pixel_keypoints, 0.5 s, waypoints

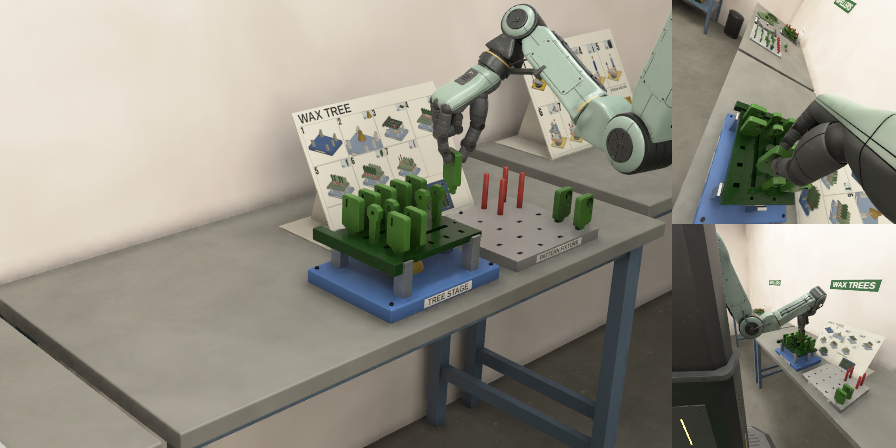R 222 -131 1990, -7 93 37, -94 7 -35, 1, tips 20 43 149, 21 72 150, 8 54 76, -13 52 67. Base. Camera 863, 2 -92 -38

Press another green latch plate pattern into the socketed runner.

R603343482600437482594439481t501510497i502492498m500499500r500499500 B500500500
